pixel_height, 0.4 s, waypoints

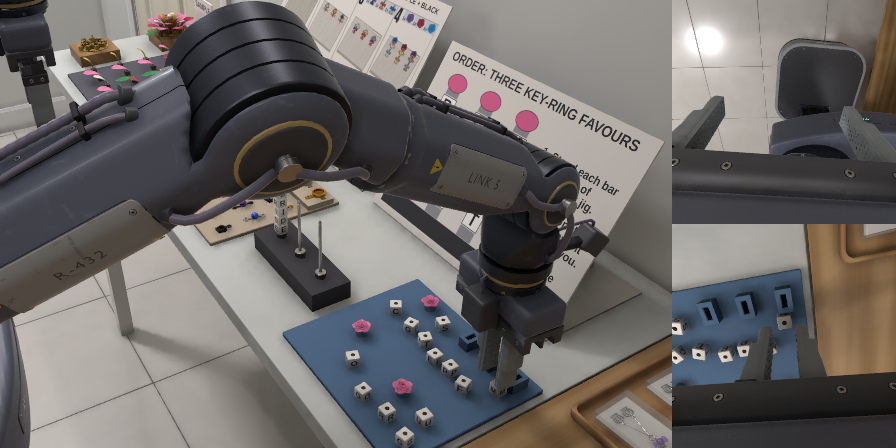R 171 569 577, 0 100 0, 45 0 -89, 20. L -340 385 802, 0 100 0, 42 0 -91, 110. Base. Camera 615, 0 56 83, 100 0 0

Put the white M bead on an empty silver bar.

R499366046500490500500 L041111230500500500500
